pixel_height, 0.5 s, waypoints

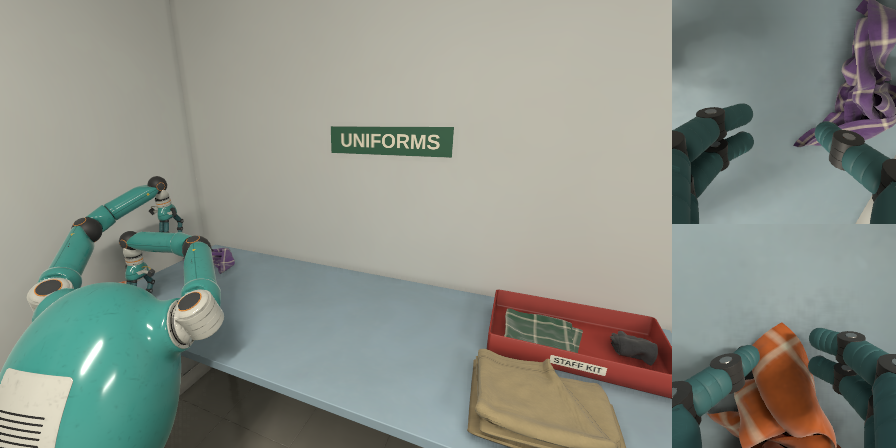R -760 696 1252, 0 100 0, -31 0 -95, 36, tips 0 -27 146, 12 26 147, -12 26 147. L -708 533 1492, 8 98 16, 28 -17 94, 45, tips 0 32 145, 12 -30 147, -12 -30 147. Base. Camera 735, -1 32 95, 100 3 0

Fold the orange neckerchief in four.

R143301017499499500501t500499501i500500500m500500500 L174235203500500500501t500500500i500500500m500500500 B500500500
